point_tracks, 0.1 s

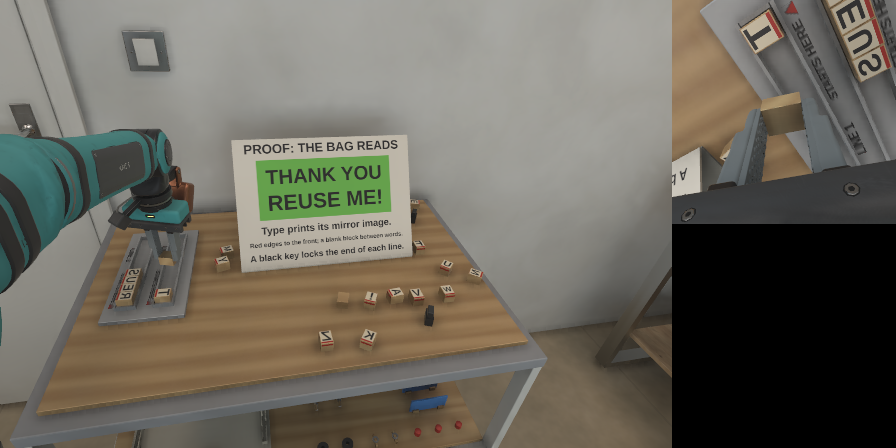R -350 60 823, -4 83 56, -99 -10 7, 29. Camera 631, 5 -83 -56
0: (153.9, 202.6, 0.756)
1: (177.6, 253.3, 0.821)
2: (154.9, 250.9, 0.825)

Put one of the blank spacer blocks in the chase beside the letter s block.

0: (128.9, 197.2, 0.796)
1: (151.8, 244.5, 0.865)
2: (132.5, 245.2, 0.860)
